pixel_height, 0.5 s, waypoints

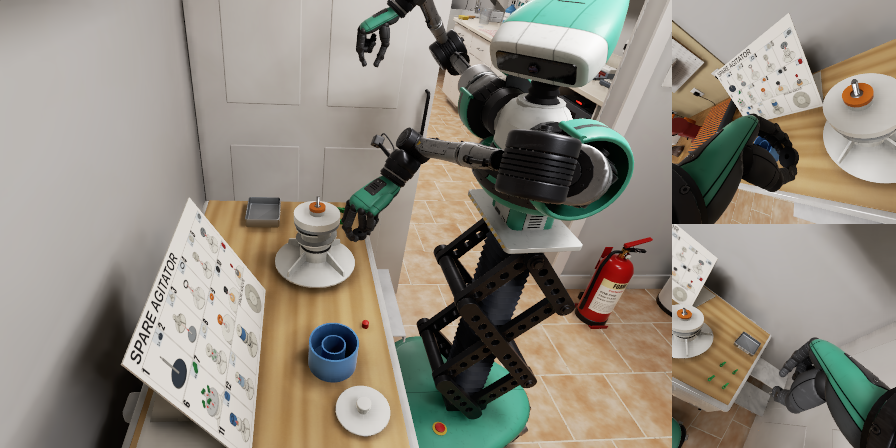R 111 286 1225, 0 100 0, -100 0 -8, 7, tips 15 31 124, 15 62 125, 6 44 75, -10 40 66, -21 39 59. L 88 551 796, -1 100 -1, 84 2 53, 23, tips 16 -27 124, 24 -66 126, 6 -64 125, -10 -42 56, -22 -42 51. Base. Camera 751, 3 56 83, 100 -6 0

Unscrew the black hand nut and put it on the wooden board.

R369061464500500500501t500500500i500501500m500500500r500500500l500500499 L360277080499531499485t502485496i498511497m500503499r500500500l500500500
